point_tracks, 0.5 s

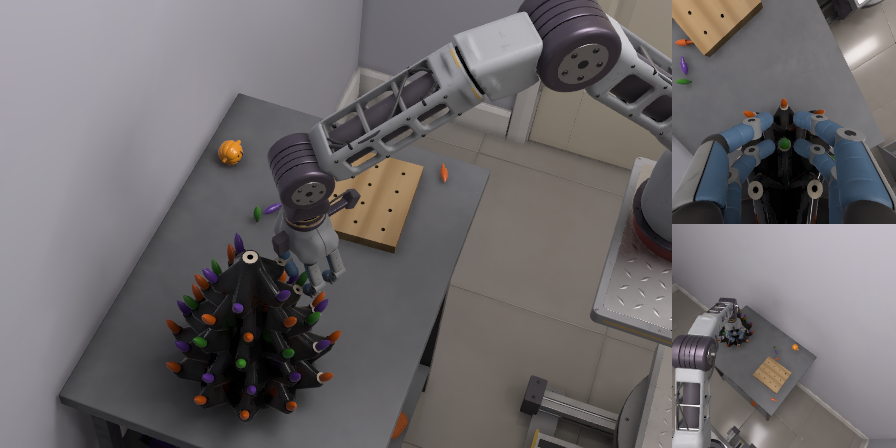R -39 71 1670, 3 56 83, 61 65 -46, 21, tips 18 -19 146, 18 18 146, -18 19 146, -18 -19 146. Camera 1545, 4 -61 -79
0: (304.9, 226.0, 1.571)
1: (300.6, 261.4, 1.680)
2: (317.2, 280.0, 1.661)
3: (0.018, -0.019, 0.146)
4: (0.018, 0.018, 0.146)
5: (-0.018, 0.019, 0.146)
6: (-0.018, -0.019, 0.146)

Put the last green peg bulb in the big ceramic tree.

0: (310.9, 215.0, 1.561)
1: (305.8, 250.6, 1.671)
2: (323.4, 269.8, 1.652)
3: (0.018, -0.020, 0.146)
4: (0.018, 0.020, 0.146)
5: (-0.018, 0.020, 0.146)
6: (-0.018, -0.020, 0.146)
